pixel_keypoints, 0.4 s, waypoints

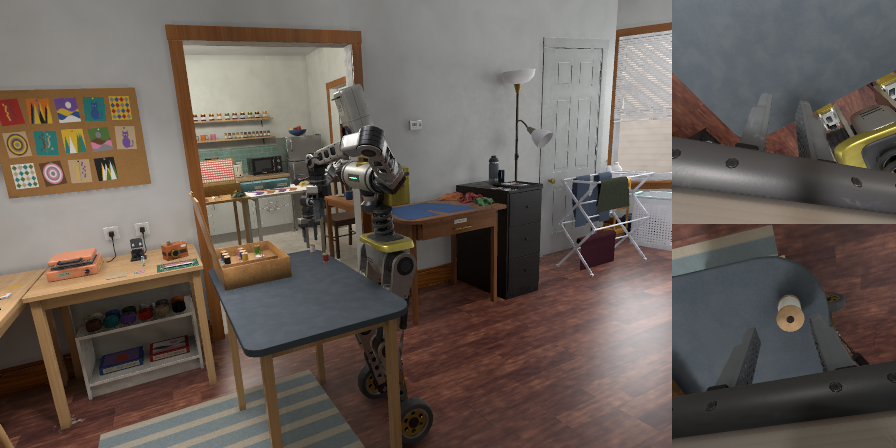R -139 82 2214, 8 97 21, 90 -16 41, 52. L -62 -36 1572, 7 97 22, 36 -23 91, 26. Base. Camera 1416, -7 -97 -21

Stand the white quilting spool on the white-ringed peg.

R474499505470533505482529505 L481439500 B500500500
